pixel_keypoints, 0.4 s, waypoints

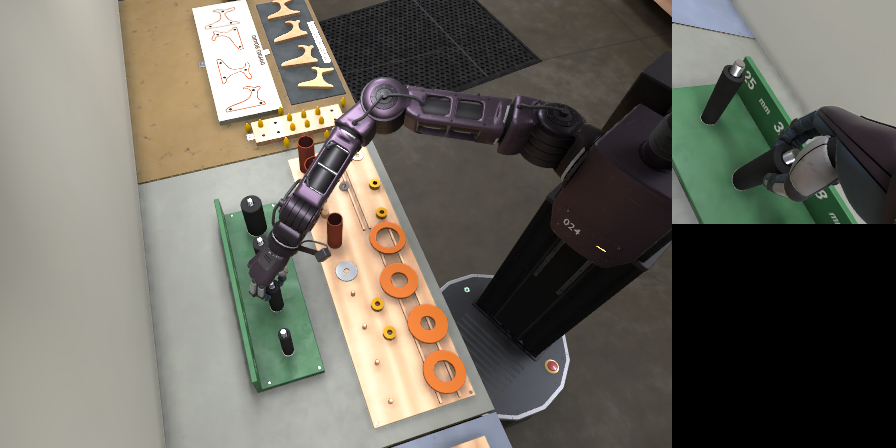R -133 135 995, 0 52 85, -76 56 -34, 24, tips 13 21 104, 21 58 105, 6 58 105, -8 34 48, -18 34 43. Base. Camera 1028, 1 -52 -85

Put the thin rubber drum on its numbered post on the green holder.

R429554499447582501426605497t500493500i500507500m500507500r500500501l500500500 B500500500
